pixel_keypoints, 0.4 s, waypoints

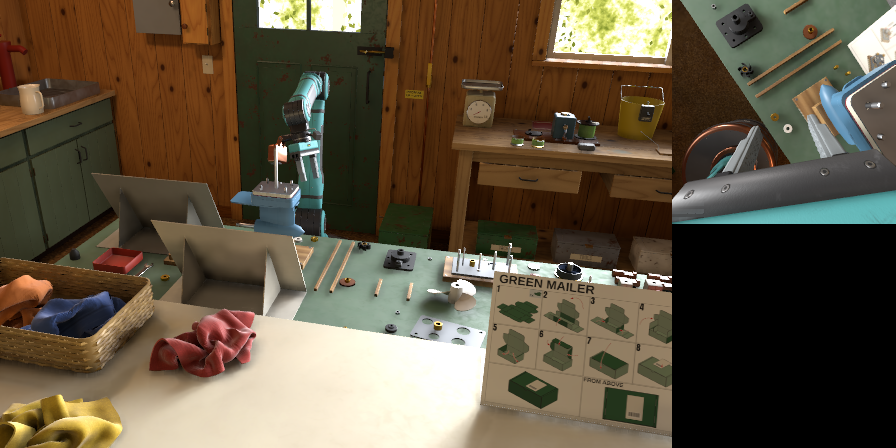R -92 -166 2079, 20 97 12, -56 21 -80, 64. Base. Camera 967, 2 -91 -41

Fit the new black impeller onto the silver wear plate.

R496424517512468513497477517 B500500500
